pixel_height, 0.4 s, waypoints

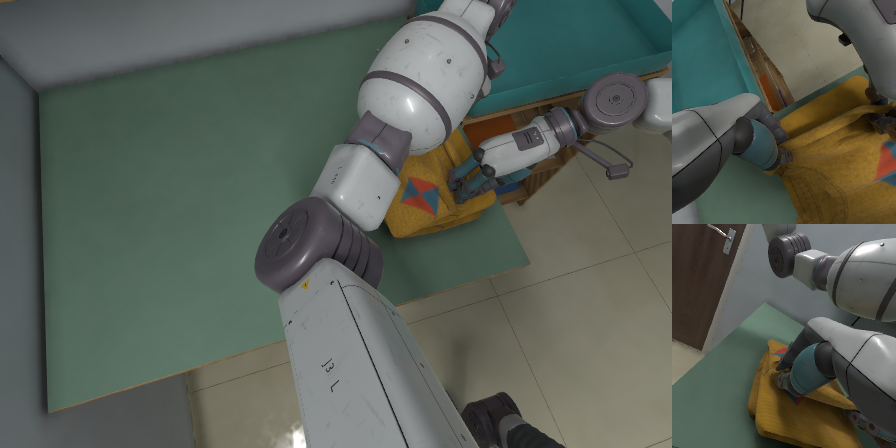R 252 646 328, -35 93 -12, -91 -37 -20, 0, tips 21 47 153, 29 66 155, 6 65 155. L 208 644 495, -49 86 -16, -79 -51 -34, 0, tips 22 -47 154, 30 -68 155, 6 -65 155. Base. Camera 721, 2 93 38, 100 -2 0

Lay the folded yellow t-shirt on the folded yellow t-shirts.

R469191070500502500500t503527489i500481492m501490495 L441115072499502500500t503472489i499518492m501508496 B500500500
